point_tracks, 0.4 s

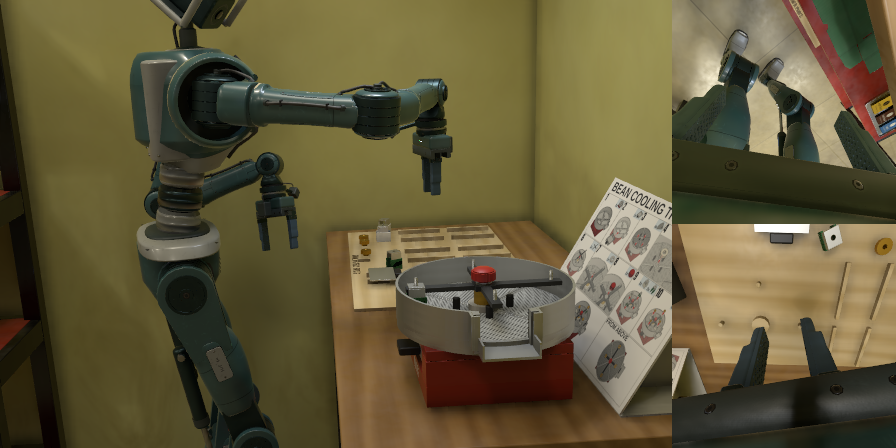R 213 -80 1681, 5 97 23, -26 -21 94, 34. L -145 54 1947, 12 99 1, 65 -7 -75, 110. Base. Camera 549, -5 -97 -24
0: (429.8, 133.1, 1.654)
1: (435.4, 189.1, 1.656)
2: (426.4, 185.2, 1.706)
10: (273.2, 197.8, 1.946)
11: (294.1, 242.9, 1.898)
12: (263.9, 245.3, 1.996)
base: (0.000, 0.000, 0.000)

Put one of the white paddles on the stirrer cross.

0: (431.0, 130.3, 1.701)
1: (439.8, 184.3, 1.707)
2: (424.5, 181.3, 1.751)
10: (273.1, 197.8, 1.946)
11: (294.0, 242.9, 1.898)
12: (263.8, 245.4, 1.996)
